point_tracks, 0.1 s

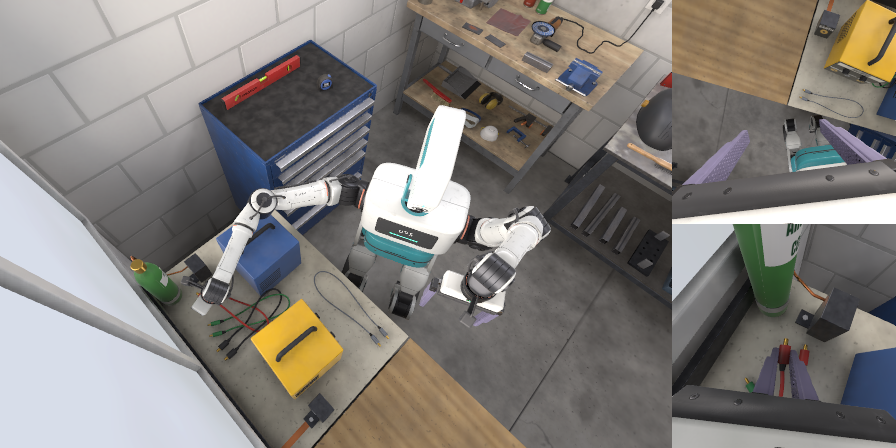R -460 256 1268, -44 25 86, 45 -77 45, 19. L 289 219 917, -4 49 87, -94 -32 13, 128. Base. Camera 1314, 4 -48 -87
0: (208.2, 293.5, 1.164)
1: (199.8, 301.1, 1.259)
2: (206.7, 291.4, 1.276)
10: (466.3, 294.5, 0.812)
11: (420.9, 299.1, 0.927)
12: (478.1, 320.0, 0.907)
base: (0.000, 0.000, 0.000)

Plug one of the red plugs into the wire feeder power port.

0: (210.9, 290.9, 1.112)
1: (199.6, 297.7, 1.202)
2: (202.5, 292.1, 1.212)
10: (466.5, 294.5, 0.812)
11: (421.0, 299.1, 0.927)
12: (478.2, 320.0, 0.907)
